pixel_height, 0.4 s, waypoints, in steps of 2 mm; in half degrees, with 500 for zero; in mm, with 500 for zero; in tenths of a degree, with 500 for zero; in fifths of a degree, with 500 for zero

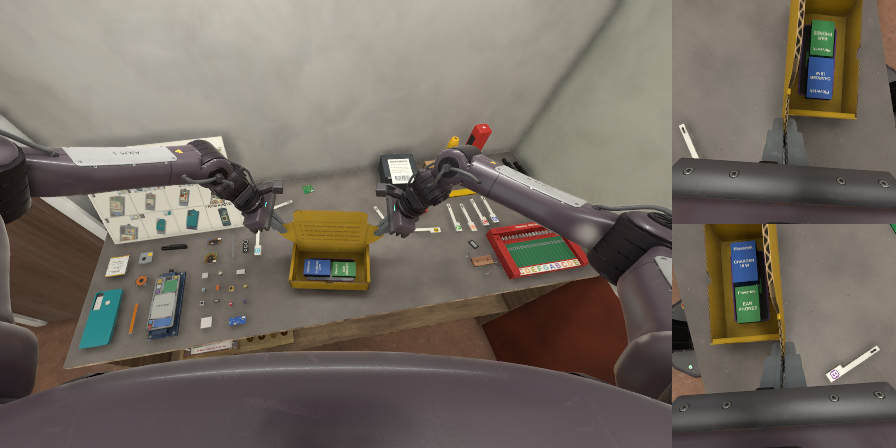R 119 640 385, -42 91 2, 4 0 100, 2. L -149 640 394, 42 91 -2, -4 0 -100, 2. Base. Head 0 57. Camera 1581, 0 84 54, 100 0 0

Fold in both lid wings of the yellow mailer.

R378232471501522506498 L282229470500477494498 B500500500 E501500
